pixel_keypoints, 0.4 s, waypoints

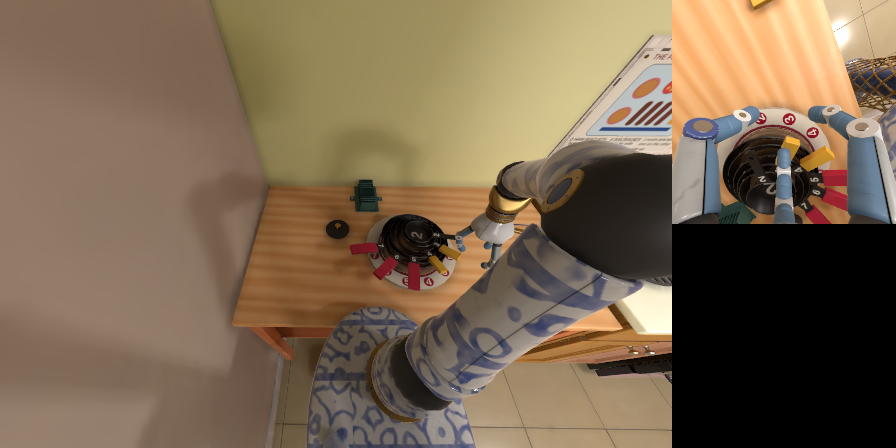R 406 80 639, 13 68 72, -85 45 -27, 63, tips 0 -40 147, 34 20 147, -34 20 147. Base. Head 0 52. Camera 707, 0 -62 -78

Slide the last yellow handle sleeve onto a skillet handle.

R658498498660541468624540528t500500500i501501500m499500500 B500500500
